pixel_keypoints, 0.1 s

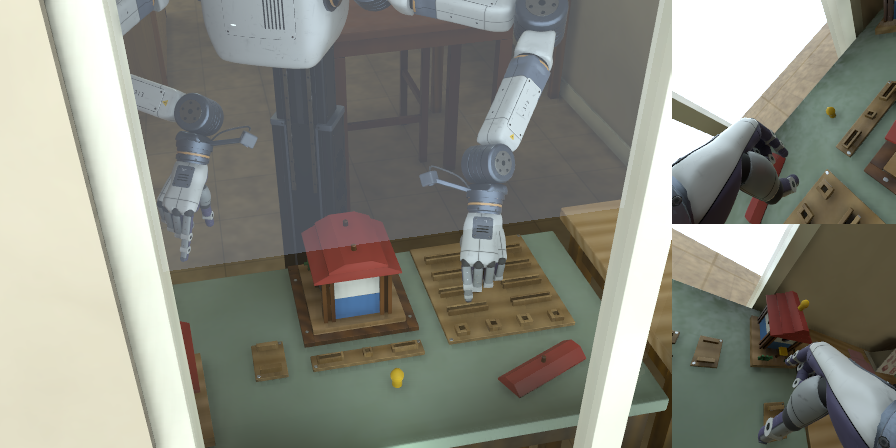R -254 25 1488, 4 82 58, -30 56 -77, 66, tips 15 -9 124, 15 100 125, 6 43 74, -10 40 66, -21 39 59. L 237 113 1453, 1 83 56, 15 -55 82, 16, tips 15 -25 124, 15 -68 125, 6 -44 74, -10 -40 66, -22 -39 60. Base. Camera 1066, -4 -82 -57

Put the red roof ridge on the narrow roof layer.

R351436500370500499351538501t500500500i500502500m500500500r500500500l500500500 L656531495647601497652624494t500500500i500499500m500500500r500500500l500500500 B500500500
